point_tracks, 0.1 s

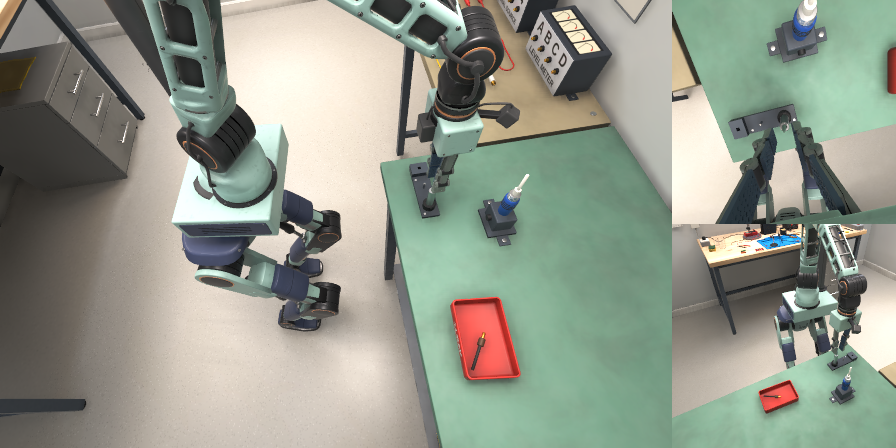R 200 -94 673, 11 46 88, 12 87 -47, 26. Base. Camera 696, -11 -46 -88
0: (446.9, 133.7, 0.568)
1: (432.9, 166.4, 0.684)
2: (439.0, 185.2, 0.662)
base: (0.000, 0.000, 0.000)

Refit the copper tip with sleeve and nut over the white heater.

0: (444.8, 141.0, 0.584)
1: (431.6, 171.8, 0.701)
2: (437.4, 190.3, 0.679)
